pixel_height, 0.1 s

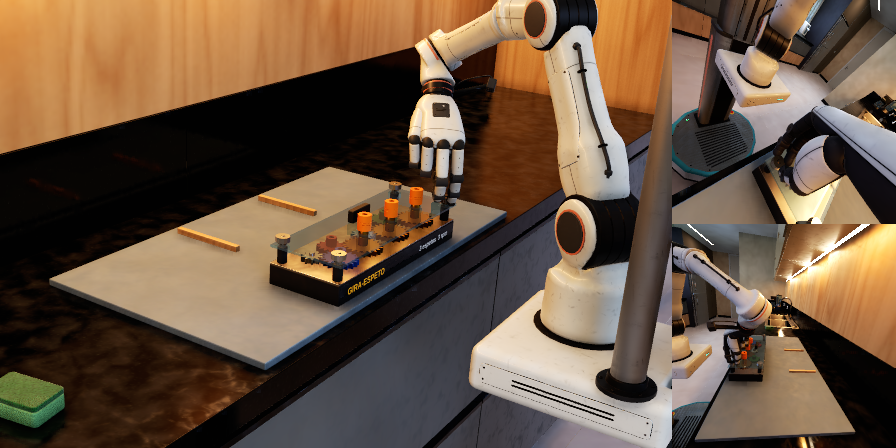R 249 625 1834, 0 100 -6, -3 -6 -100, 5, tips 10 55 173, 35 85 178, 8 78 175, -14 58 82, -30 58 74. Base. Camera 736, 2 36 93, 100 -5 0

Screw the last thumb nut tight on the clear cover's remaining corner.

R445191113501500500495t511520494i497487496m500494497r500501498l500501499 B500500500
